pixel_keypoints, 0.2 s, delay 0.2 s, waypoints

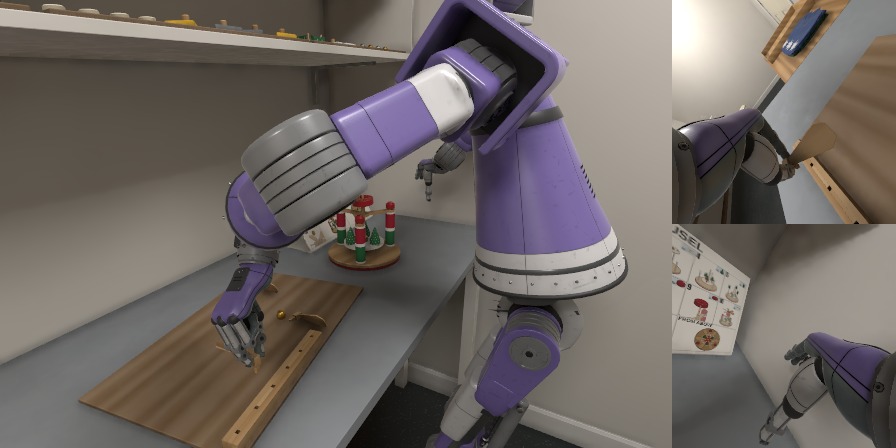R 297 -126 1326, -1 72 69, -13 -69 71, 96, tips 15 -12 123, 21 106 124, 4 106 125, -13 107 122. L -130 203 608, 29 94 17, 55 -31 77, 1, tips 15 -34 124, 17 -56 126, 7 -44 64, -10 -42 57. Base. Camera 501, -4 -94 -33

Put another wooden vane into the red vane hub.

R592399500591459500581428500t500500500i500500500r500500500 L423531614445627595437633608t501490497i502512495m500499499r500499499 B500500500
